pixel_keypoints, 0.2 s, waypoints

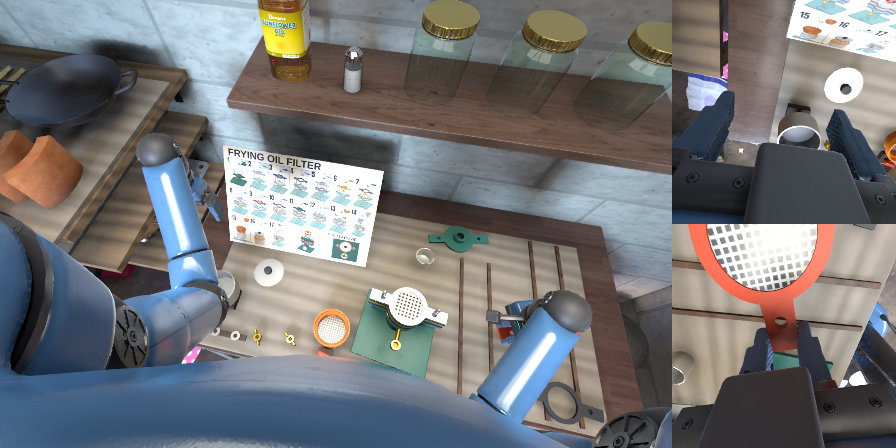R 411 263 766, 0 48 88, 8 88 -47, 27. L -354 -34 829, 0 49 87, 98 17 -9, 94. Base. Camera 1734, 0 -49 -87

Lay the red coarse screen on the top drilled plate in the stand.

R664617453640628454641641470 L345438501 B500500500
